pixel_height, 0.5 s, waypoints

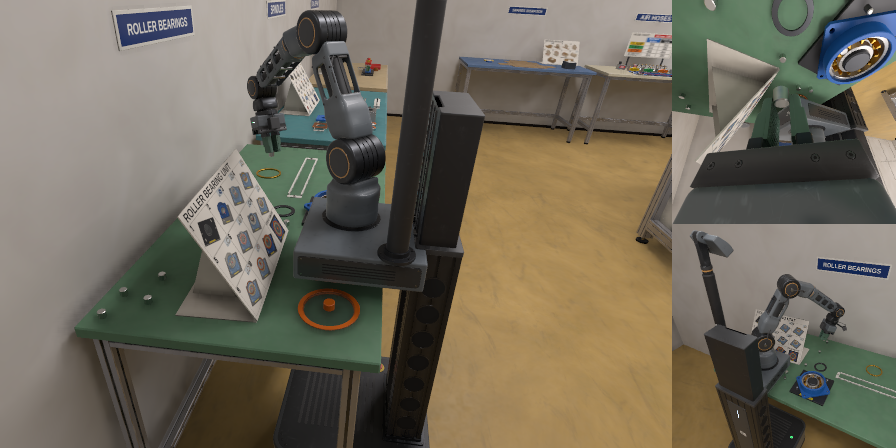R -180 448 1284, 19 94 -29, 81 1 58, 16. Base. Camera 677, 2 49 87, 100 -5 0

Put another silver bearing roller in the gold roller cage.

R322152212501465500491 B500500500
